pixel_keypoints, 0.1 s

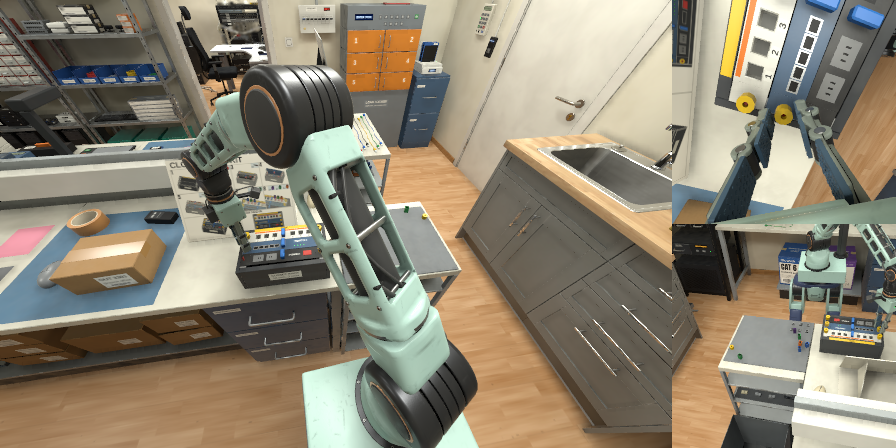R -287 57 691, 0 69 72, 66 54 -52, 28. Base. Camera 676, 0 -69 -72

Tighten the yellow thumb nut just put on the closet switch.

R394484500405523489408529511 B500500500
